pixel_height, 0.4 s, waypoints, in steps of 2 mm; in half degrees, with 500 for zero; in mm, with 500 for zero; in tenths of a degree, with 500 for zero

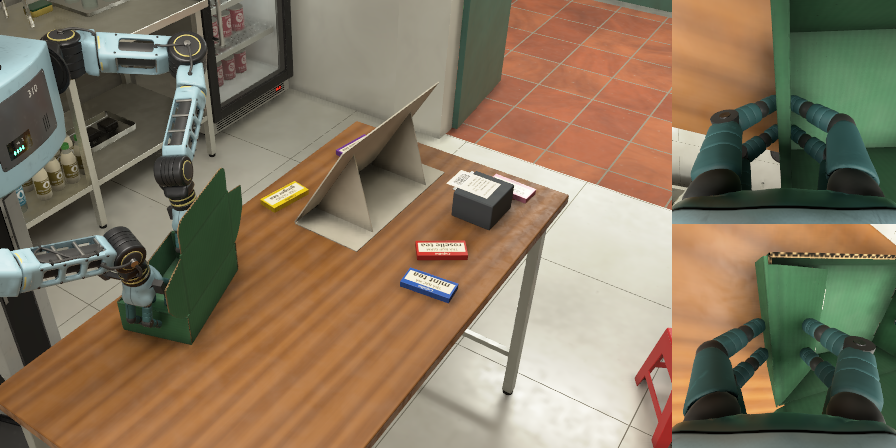R -385 1142 1190, 8 96 26, 28 -27 92, 37, tips 19 -26 130, 19 27 130, -19 26 130, -19 -26 130. L -321 1167 1414, 17 98 -6, -33 0 -94, 3, tips 19 9 128, 19 -10 129, -19 -8 128, -19 11 127. Base. Camera 1984, 0 61 79, 100 0 0

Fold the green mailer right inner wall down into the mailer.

R154314416480500507498t500501500i500499500m500498500r500504499 L200251407500500500497t500479488i500533478m500532476r500469476 B500500500
